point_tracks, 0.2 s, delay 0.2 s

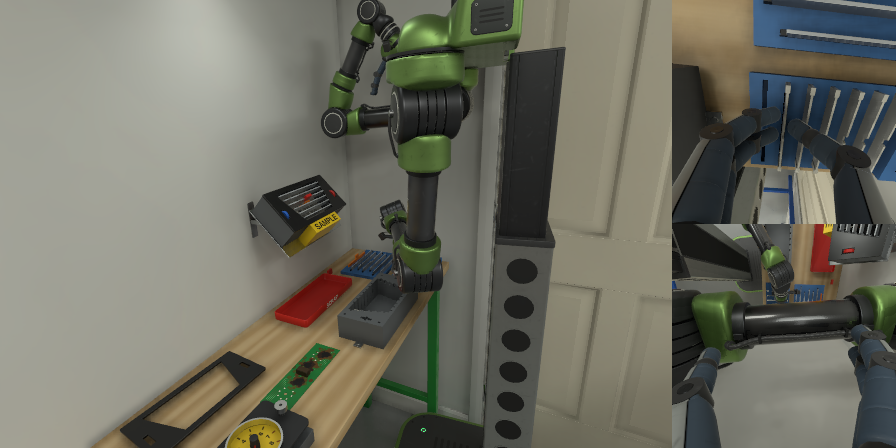R 190 -429 1146, 8 95 30, -92 -5 40, 126, tips 0 -75 146, 12 74 147, -12 74 147. L 241 156 1315, 7 95 31, 50 -30 81, 8, tips 0 12 145, 12 -12 147, -12 -12 147. Base. Camera 1471, -7 -95 -31
0: (394.3, 45.5, 1.109)
1: (418.6, 85.0, 1.117)
2: (373.1, 89.4, 1.175)
3: (0.000, -0.075, 0.146)
4: (0.012, 0.074, 0.147)
5: (-0.012, 0.074, 0.147)
10: (400.9, 235.0, 1.278)
11: (402.8, 264.6, 1.326)
12: (400.2, 267.6, 1.303)
13: (0.000, 0.012, 0.145)
14: (0.012, -0.012, 0.147)
15: (-0.012, -0.012, 0.147)
base: (0.000, 0.000, 0.000)

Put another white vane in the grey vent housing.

0: (394.3, 45.5, 1.109)
1: (418.6, 85.0, 1.117)
2: (373.2, 89.4, 1.175)
10: (401.0, 240.1, 1.283)
11: (402.9, 269.4, 1.330)
12: (400.2, 272.5, 1.308)
14: (0.012, -0.012, 0.146)
15: (-0.012, -0.012, 0.146)
